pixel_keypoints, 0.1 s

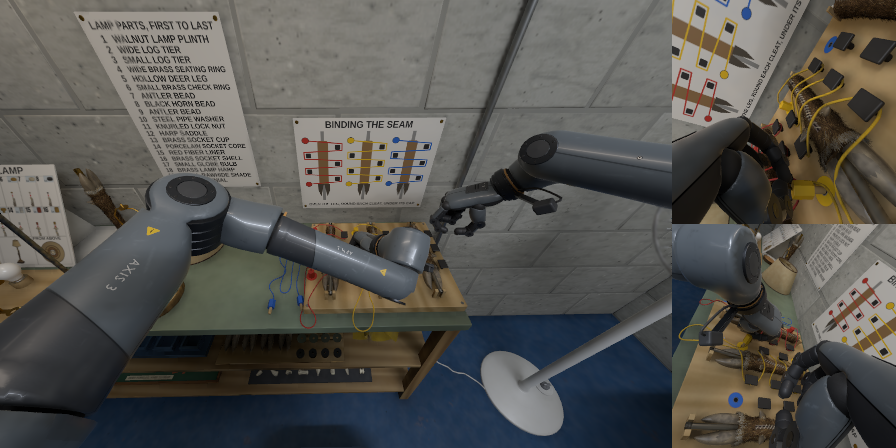R 270 20 533, 0 76 64, -90 -29 34, 4, tips 18 32 107, 25 60 109, 6 44 75, -13 40 67. L 54 106 612, -43 67 61, 10 70 -70, 0, tips 15 -40 107, 24 -50 109, 6 -45 63, -14 -43 56. Base. Head 0 40. Camera 1280, 0 -77 -64

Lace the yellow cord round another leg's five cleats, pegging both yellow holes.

R631446500619514498604508502t500500500i500500500m500499501r500500500 L542516503t503493497i499507495m500500500r500500500 B500500500
